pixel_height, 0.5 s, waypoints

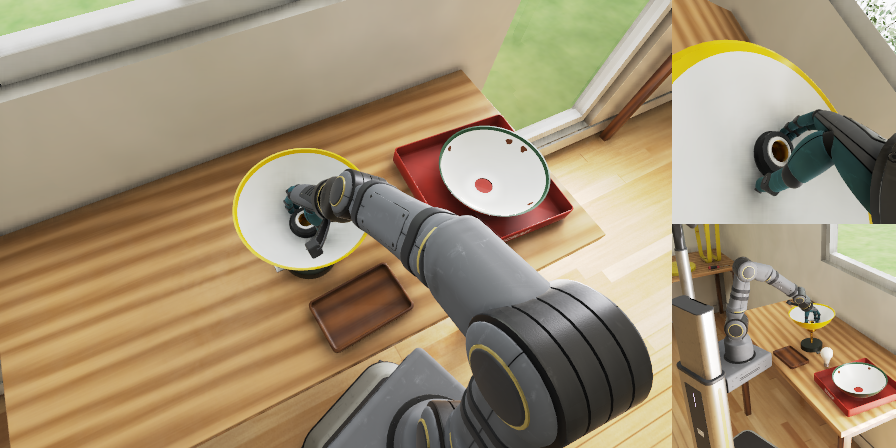R -41 651 349, 1 100 -1, -68 2 73, 65, tips 13 1 105, 20 78 106, 6 78 105. Base. Camera 797, 1 88 47, 100 -1 0

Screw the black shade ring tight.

R305218149500383502501t500500500m500500500
